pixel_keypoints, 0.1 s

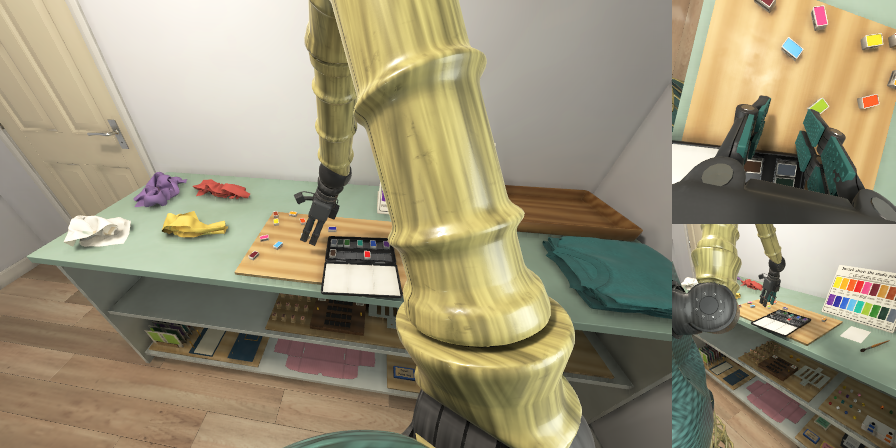R -79 29 800, -33 72 61, 18 -58 79, 44. Base. Head -40 36. Camera 572, 0 -81 -59

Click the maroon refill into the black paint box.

R467472485454524490461506489 B500500500
